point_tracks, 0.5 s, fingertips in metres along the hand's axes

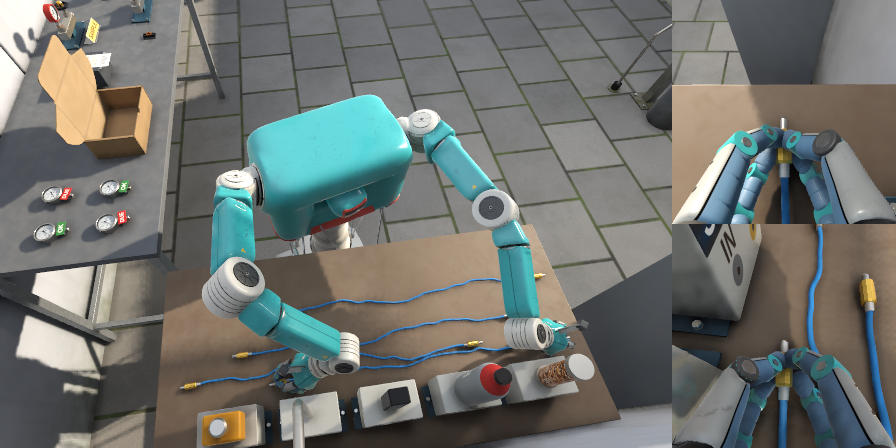R -137 392 946, -73 49 48, 27 -44 86, 10, tips 0 -6 124, 8 0 125, 0 18 123, -18 0 122. L 584 295 984, 75 23 62, 55 29 -78, 7, tips 0 5 122, 6 0 123, 0 -16 122, -16 0 122. Base. Camera 1036, 0 -49 -87
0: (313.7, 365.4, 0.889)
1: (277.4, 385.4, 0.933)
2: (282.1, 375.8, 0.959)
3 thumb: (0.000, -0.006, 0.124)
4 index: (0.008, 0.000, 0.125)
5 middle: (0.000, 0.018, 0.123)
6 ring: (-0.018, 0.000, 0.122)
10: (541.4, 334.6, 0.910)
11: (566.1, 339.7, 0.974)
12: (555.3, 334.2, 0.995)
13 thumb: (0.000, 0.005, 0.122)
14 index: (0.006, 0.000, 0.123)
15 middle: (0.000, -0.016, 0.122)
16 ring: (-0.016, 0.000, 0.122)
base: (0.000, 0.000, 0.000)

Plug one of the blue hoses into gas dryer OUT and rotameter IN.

0: (313.7, 365.6, 0.891)
1: (278.3, 383.9, 0.939)
2: (281.4, 377.6, 0.956)
3 thumb: (0.000, 0.013, 0.112)
4 index: (-0.017, 0.000, 0.106)
5 middle: (0.000, -0.006, 0.109)
6 ring: (0.005, 0.000, 0.110)
10: (541.4, 334.8, 0.910)
11: (564.6, 339.2, 0.976)
12: (556.7, 335.1, 0.992)
13 thumb: (0.000, -0.004, 0.116)
14 index: (-0.011, 0.000, 0.112)
15 middle: (-0.001, -0.001, 0.115)
16 ring: (0.000, 0.001, 0.114)
base: (0.000, 0.000, -0.001)
